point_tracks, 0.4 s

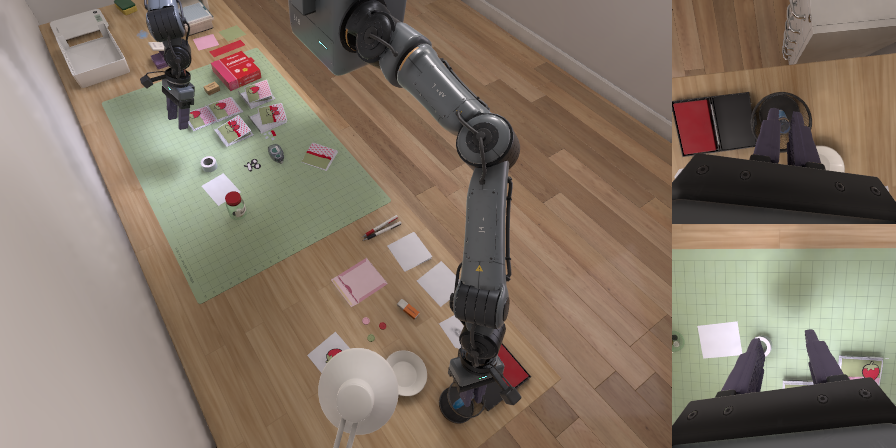R -488 -320 1266, -25 71 65, -70 -60 39, 50. L 290 370 882, 9 80 59, -96 22 -15, 15. Base. Camera 1066, 1 -55 -84
0: (176.9, 82.7, 1.188)
1: (183.3, 124.9, 1.252)
2: (170.8, 113.5, 1.280)
10: (476.1, 361.8, 0.810)
11: (462.5, 397.5, 0.879)
12: (477.2, 392.8, 0.884)
base: (0.000, 0.000, 0.000)

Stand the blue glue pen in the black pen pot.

0: (176.9, 82.7, 1.188)
1: (183.3, 125.0, 1.252)
2: (170.8, 113.5, 1.280)
10: (476.1, 361.7, 0.810)
11: (456.8, 399.2, 0.877)
12: (482.6, 391.0, 0.886)
